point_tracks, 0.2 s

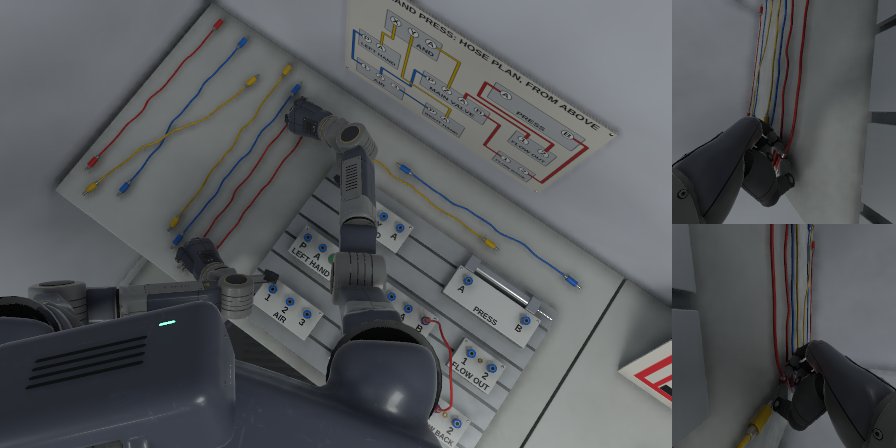R -64 -257 1334, 4 -51 86, -100 -6 1, 1, tips 18 35 106, 19 58 107, 7 43 65, -10 41 57, -21 40 52. L -311 90 1264, -51 32 80, 28 94 -19, 1, tips 17 -35 106, 18 -59 107, 7 -44 64, -10 -41 57, -21 -41 52. Base. Camera 1237, 0 -20 -98
0: (303.0, 131.2, 1.230)
1: (312.1, 112.3, 1.333)
2: (302.9, 111.7, 1.334)
3: (0.018, 0.035, 0.106)
4: (0.019, 0.058, 0.107)
5: (0.007, 0.043, 0.065)
6: (-0.010, 0.041, 0.057)
7: (-0.021, 0.040, 0.052)
10: (211.8, 248.9, 1.168)
11: (194.5, 268.8, 1.262)
12: (192.2, 259.5, 1.266)
13: (0.017, -0.035, 0.106)
14: (0.018, -0.059, 0.107)
15: (0.007, -0.044, 0.064)
16: (-0.010, -0.041, 0.057)
17: (-0.021, -0.041, 0.052)
base: (0.000, 0.000, 0.000)

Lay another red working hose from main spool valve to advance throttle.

0: (303.1, 131.9, 1.232)
1: (311.9, 113.1, 1.335)
2: (303.3, 112.5, 1.336)
3: (0.018, 0.043, 0.102)
4: (0.020, 0.050, 0.103)
5: (0.007, 0.044, 0.063)
7: (-0.021, 0.041, 0.051)
10: (212.2, 249.0, 1.170)
11: (194.7, 268.8, 1.264)
12: (192.6, 260.1, 1.268)
13: (0.018, -0.043, 0.101)
14: (0.019, -0.051, 0.103)
15: (0.007, -0.044, 0.063)
17: (-0.021, -0.041, 0.051)
base: (0.000, 0.000, 0.001)
